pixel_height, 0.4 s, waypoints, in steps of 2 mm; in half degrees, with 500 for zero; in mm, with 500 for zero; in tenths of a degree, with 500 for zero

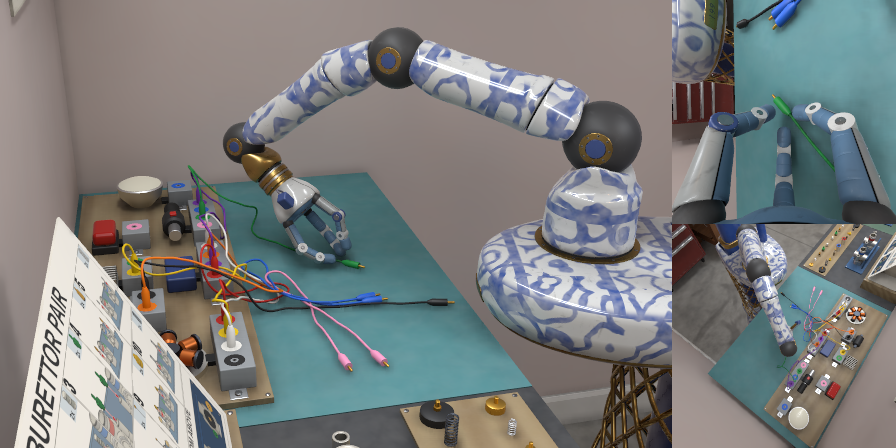R 6 629 1305, 66 66 -35, -58 75 31, 24, tips 0 -20 147, 17 10 146, -17 10 147. Base. Camera 1476, 0 41 91, 100 -1 0

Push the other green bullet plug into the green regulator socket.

R342264410500500500501i500500500m500500500
